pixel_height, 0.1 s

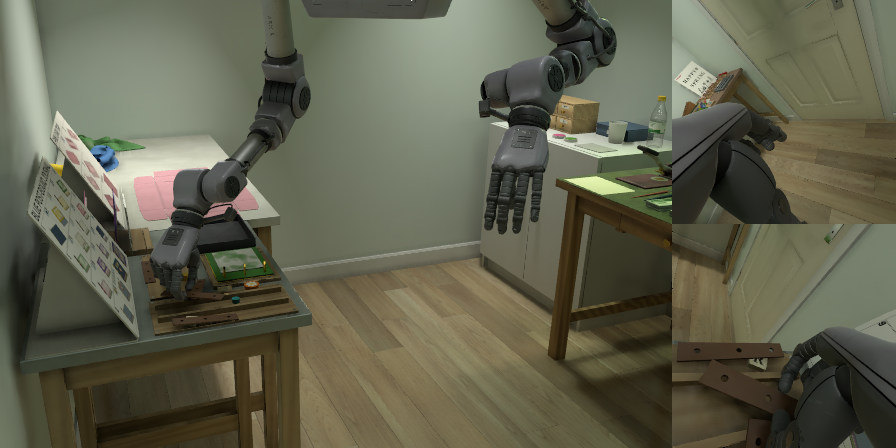R -302 565 1163, 1 100 0, -31 0 -95, 9, tips 15 28 109, 22 60 110, 5 45 63, -12 42 57, -28 39 52. L 268 329 980, 0 100 0, 43 0 90, 96, tips 15 12 123, 26 -105 124, 5 -106 125, -16 -106 122, -40 -102 103. Base. Camera 595, 0 33 94, 100 0 0

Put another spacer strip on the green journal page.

R207279039500478500491t501507498i500494497m500500499r500501499l500501499 L503212266500500500500 B500500500
